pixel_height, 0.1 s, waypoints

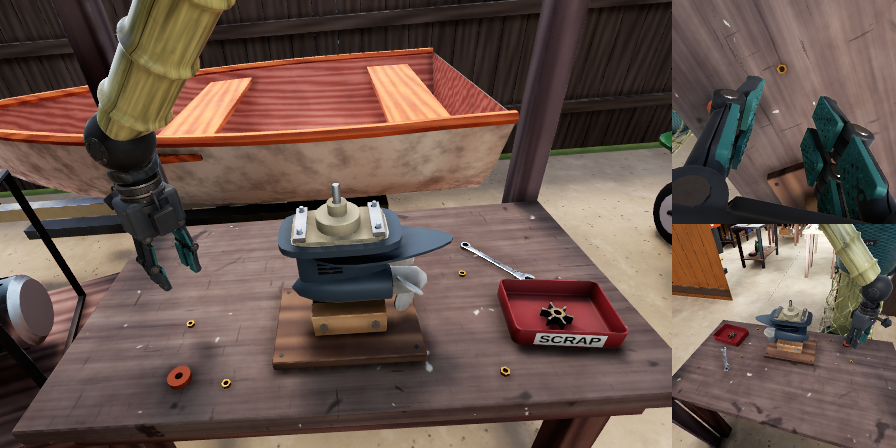R -309 404 489, 0 100 -1, 64 1 77, 44. Base. Camera 553, -4 56 83, 100 7 0

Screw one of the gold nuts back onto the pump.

R179289095501485500500 B500500501
